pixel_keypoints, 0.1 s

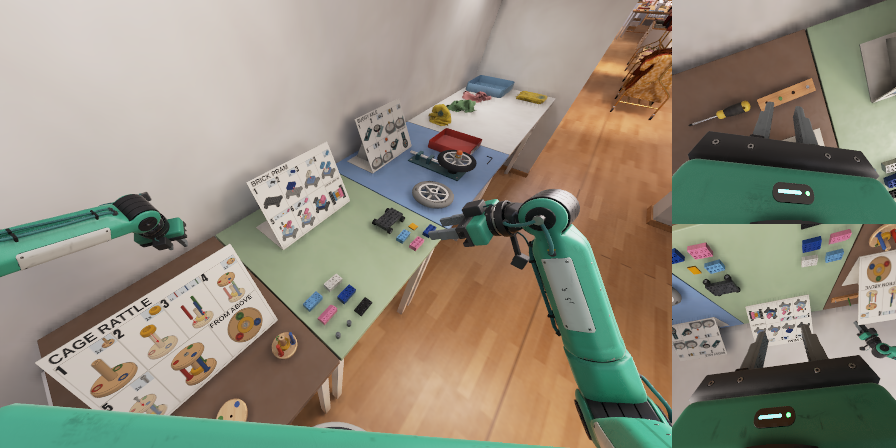R 252 10 603, -54 14 83, -67 52 -53, 50. L -488 62 771, -12 41 90, 95 -23 23, 30. Base. Camera 1603, 0 -70 -71

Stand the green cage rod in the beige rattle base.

R655493500609494500596517500 L331524561357540553341546552 B500500500
